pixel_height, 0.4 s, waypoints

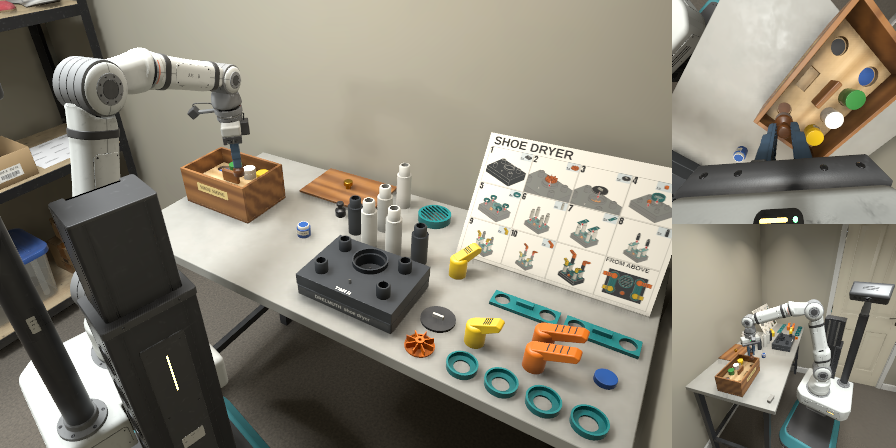R -290 585 1204, 0 100 1, -18 -1 98, 19. Base. Camera 752, -2 55 83, 100 4 0

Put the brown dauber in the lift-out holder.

R238169140500500500490 B500500500
